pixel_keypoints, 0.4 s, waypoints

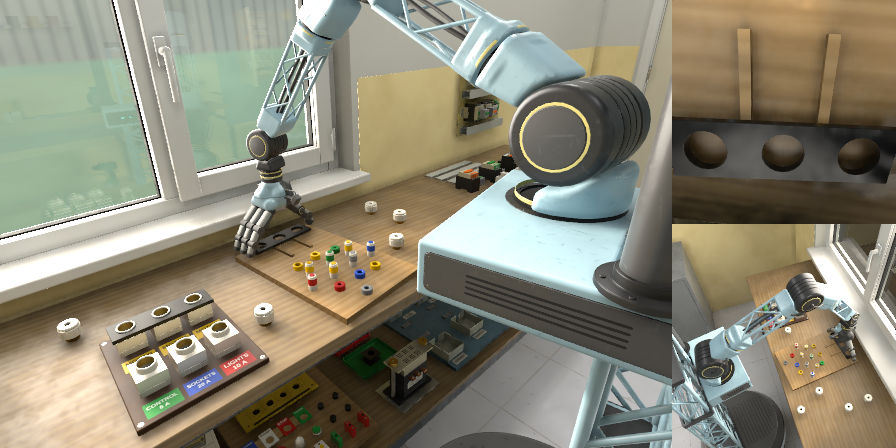R -165 40 1174, 5 91 41, -70 33 -64, 152, tips 0 -119 156, 30 118 161, 0 117 161, -30 118 160. Camera 544, -5 -91 -41

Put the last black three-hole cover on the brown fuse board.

R438462501t500514512i500486510m500486510r500485510
